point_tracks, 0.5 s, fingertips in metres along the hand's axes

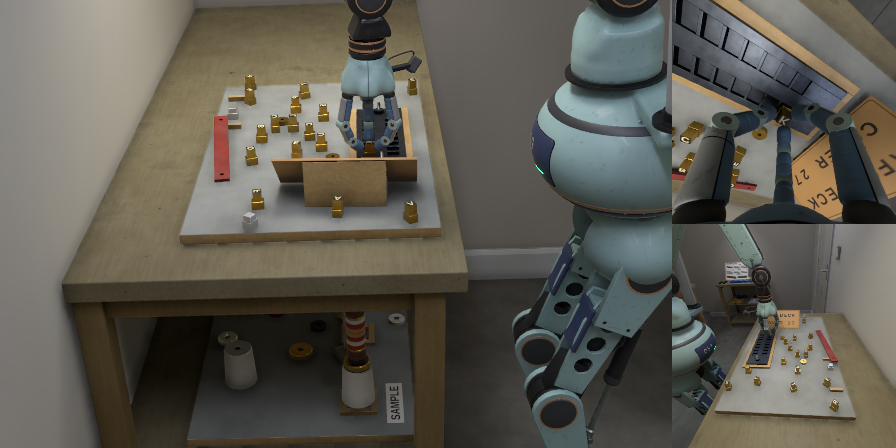R 55 -139 1608, 3 87 49, 0 49 -87, 21, tips 0 -19 146, 16 9 147, -16 9 147. Base. Camera 722, -4 -87 -49
0: (366.7, 70.8, 1.550)
1: (367.7, 134.3, 1.626)
2: (368.4, 144.4, 1.591)
3 thumb: (0.000, -0.019, 0.146)
4 index: (0.016, 0.009, 0.147)
5 middle: (-0.016, 0.009, 0.147)
base: (0.000, 0.000, 0.000)

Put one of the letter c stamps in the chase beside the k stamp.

0: (363.0, 57.5, 1.545)
1: (364.1, 121.7, 1.622)
2: (364.8, 131.8, 1.585)
3 thumb: (0.000, -0.020, 0.146)
4 index: (0.017, 0.010, 0.147)
5 middle: (-0.018, 0.010, 0.147)
